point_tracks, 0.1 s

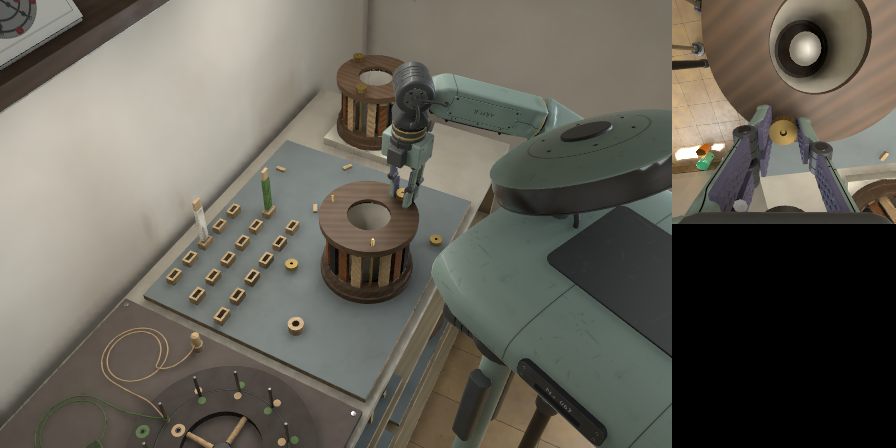R 135 -65 1251, 0 70 71, -81 -42 41, 25. Base. Camera 1916, 0 -70 -72
0: (406.4, 143.9, 1.166)
1: (411.2, 195.3, 1.242)
2: (392.3, 186.5, 1.261)
base: (0.000, 0.000, 0.000)

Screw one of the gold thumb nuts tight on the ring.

0: (406.6, 143.7, 1.166)
1: (406.6, 197.0, 1.239)
2: (396.9, 184.4, 1.265)
